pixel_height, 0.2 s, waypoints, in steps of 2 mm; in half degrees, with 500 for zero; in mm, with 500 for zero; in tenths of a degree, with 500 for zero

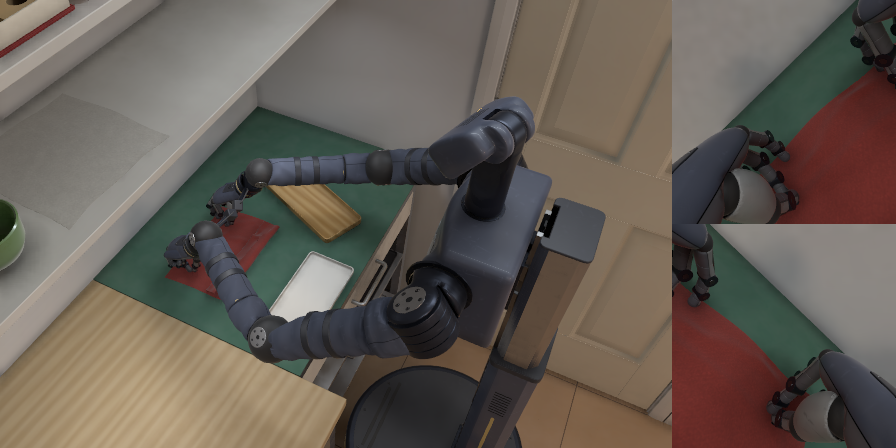R -269 1289 1164, 2 100 -1, -95 2 32, 9, tips 14 43 125, 24 49 125, 6 85 125, -10 41 66, -21 39 60. L -347 1290 1006, 2 100 -1, 82 -3 -57, 14, tips 15 -38 125, 24 -87 125, 6 -48 126, -10 -41 66, -21 -39 60. Base. Camera 2105, 1 74 67, 100 -2 0

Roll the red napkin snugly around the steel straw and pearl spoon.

R229220406500500499491t506533481i493482491m499482496r500500497l501500497 L191266406499500499486t500495500i500502500m500500500r500500500l500500499
